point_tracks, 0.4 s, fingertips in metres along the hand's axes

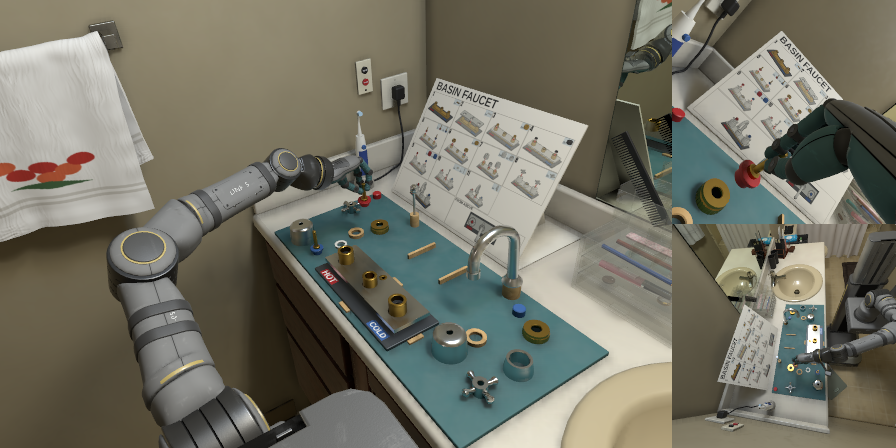R 56 -78 1021, 49 54 69, 69 -72 7, 0, tips 13 31 105, 20 41 105, 6 44 106. Base. Camera 630, -11 -83 -54
0: (333.5, 149.6, 0.939)
1: (358.1, 189.4, 1.021)
2: (364.6, 182.6, 1.022)
3 thumb: (0.013, 0.031, 0.105)
4 index: (0.020, 0.041, 0.105)
5 middle: (0.006, 0.044, 0.106)
base: (0.000, 0.000, 0.000)

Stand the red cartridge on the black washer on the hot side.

0: (315.4, 164.9, 0.862)
1: (337.8, 214.9, 0.933)
2: (346.4, 209.3, 0.934)
3 thumb: (0.014, 0.038, 0.102)
4 index: (0.019, 0.041, 0.104)
5 middle: (0.005, 0.039, 0.104)
base: (0.000, 0.000, 0.001)
